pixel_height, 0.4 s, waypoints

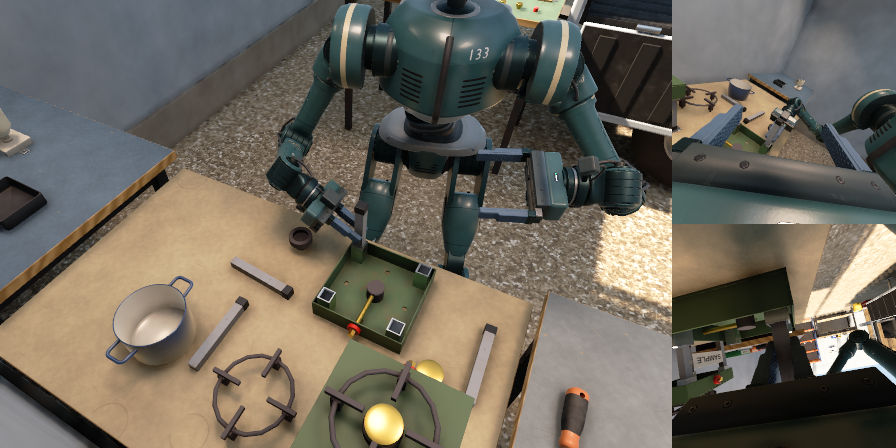R 38 710 613, 77 48 -42, 47 0 88, 19. L 248 497 539, -98 7 16, 14 -22 97, 110. Base. Camera 803, -1 74 67, 100 2 0

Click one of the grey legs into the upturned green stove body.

R357230098500501501481 L484182306 B500500500
